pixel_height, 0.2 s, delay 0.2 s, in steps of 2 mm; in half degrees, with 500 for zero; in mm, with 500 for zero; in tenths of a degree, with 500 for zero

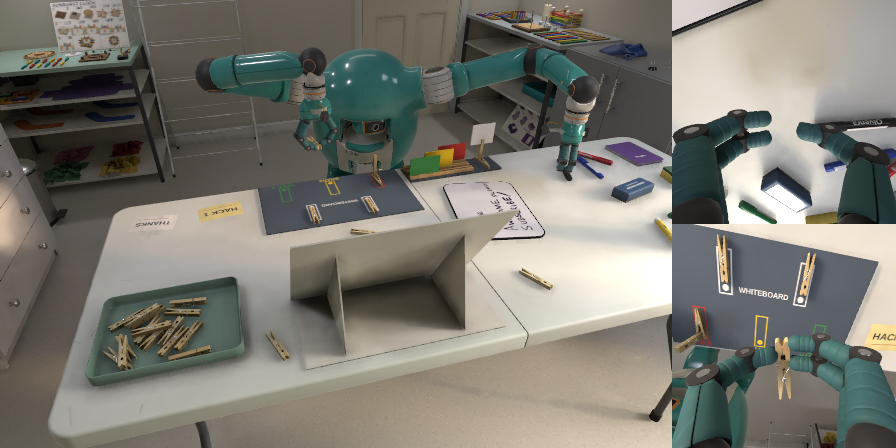R -70 537 1161, 0 100 -1, -90 -1 -43, 9, tips 0 -15 129, 12 12 130, -12 12 130. L 655 639 1194, 0 100 -1, 30 1 95, 24, tips 0 21 129, 12 -20 131, -12 -20 131. Base. Camera 1451, -2 57 82, 100 3 0

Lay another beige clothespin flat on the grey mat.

R316147457500500500491t500504498i500495498m500495497 L561167406500500500499t500500500i500501500m500500500 B500500370
